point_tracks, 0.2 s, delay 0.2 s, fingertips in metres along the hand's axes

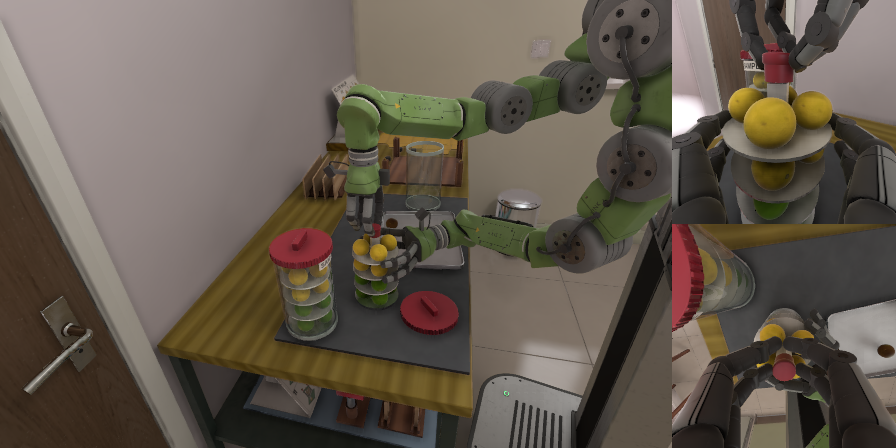R 68 2 838, 8 87 49, 37 -48 79, 0, tips 18 -9 143, 18 7 142, -18 20 146, -18 -20 146. L 90 73 877, -94 25 -21, -31 -45 84, 99, tips 18 51 147, 18 -64 145, -18 -71 147, -18 71 147. Base. Camera 632, -8 -86 -50
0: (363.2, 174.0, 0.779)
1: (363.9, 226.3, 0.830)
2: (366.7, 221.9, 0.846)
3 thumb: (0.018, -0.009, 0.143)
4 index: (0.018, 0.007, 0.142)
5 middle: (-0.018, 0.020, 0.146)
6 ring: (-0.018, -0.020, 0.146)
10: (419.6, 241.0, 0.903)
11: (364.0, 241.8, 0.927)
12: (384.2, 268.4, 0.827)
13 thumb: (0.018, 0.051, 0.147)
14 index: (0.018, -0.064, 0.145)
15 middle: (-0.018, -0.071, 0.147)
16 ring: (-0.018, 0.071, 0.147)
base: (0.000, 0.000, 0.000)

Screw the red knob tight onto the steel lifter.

0: (367.8, 171.8, 0.787)
1: (361.3, 223.5, 0.841)
2: (377.5, 219.4, 0.851)
3 thumb: (0.018, -0.018, 0.146)
4 index: (0.018, 0.018, 0.146)
5 middle: (-0.018, 0.016, 0.147)
6 ring: (-0.018, -0.016, 0.146)
10: (419.6, 241.2, 0.903)
11: (365.2, 243.3, 0.921)
12: (382.8, 266.6, 0.833)
13 thumb: (0.018, 0.035, 0.146)
14 index: (0.018, -0.042, 0.148)
15 middle: (-0.018, -0.070, 0.147)
16 ring: (-0.018, 0.070, 0.147)
